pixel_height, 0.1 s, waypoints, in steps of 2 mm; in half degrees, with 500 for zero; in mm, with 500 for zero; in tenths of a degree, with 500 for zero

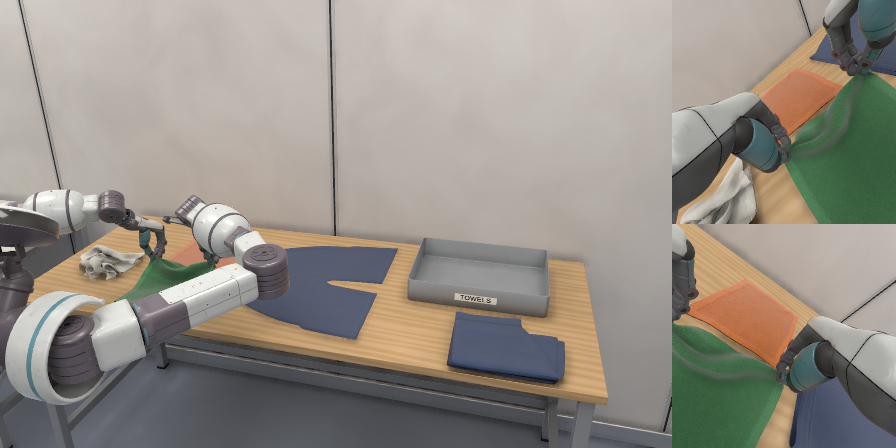R -448 901 1809, 0 100 -1, 29 1 96, 0, tips 23 53 152, 30 70 155, 6 63 153. L -660 906 1859, 2 100 1, -54 2 -84, 2, tips 21 -50 151, 29 -72 154, 6 -72 153. Base. Camera 1799, -1 40 92, 100 2 0

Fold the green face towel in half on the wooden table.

R209239484t500511496i500487495m500499500 L149237476499478501498t501494498i500505498m500502500 B500500500
